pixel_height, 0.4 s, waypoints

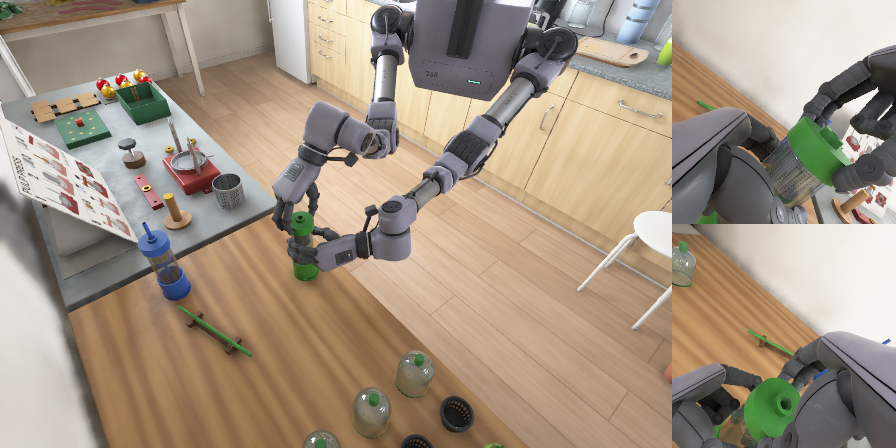R -79 581 600, 1 100 -1, -70 -1 -71, 52, tips 15 14 124, 24 82 125, 5 80 125, -12 41 59, -27 38 54. L -84 641 603, -79 18 58, 59 0 80, 39, tips 15 -20 124, 23 -73 125, 5 -75 125, -12 -43 56, -28 -40 51. Base. Camera 762, 0 70 71, 100 0 0

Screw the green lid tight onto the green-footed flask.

R299219180501598501486t501506500i500497500m500496500r500501498l500501498 L299237120500500500485t501487498i499506499m499507498r500500500l500500500 B500500500
